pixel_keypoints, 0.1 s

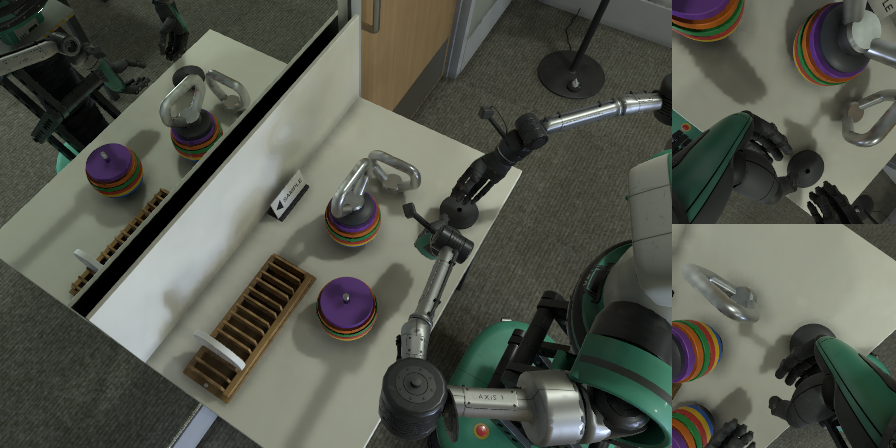R 294 -71 1290, -62 77 11, 4 -11 99, 22, tips 15 28 124, 21 66 126, 4 65 125, -13 66 122, -28 68 109. L 235 -1 1237, 40 -48 78, 49 -60 -63, 23, tips 15 -28 124, 21 -66 125, 4 -66 125, -12 -66 122, -27 -68 110. Base. Camera 1240, -4 -49 -87

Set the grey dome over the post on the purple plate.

R659389509629448505625447510t500500500i500500500m500499500l500500500 L598526520617476516604495520t500500500i500500500m500500500r500499500l500500500 B500500500
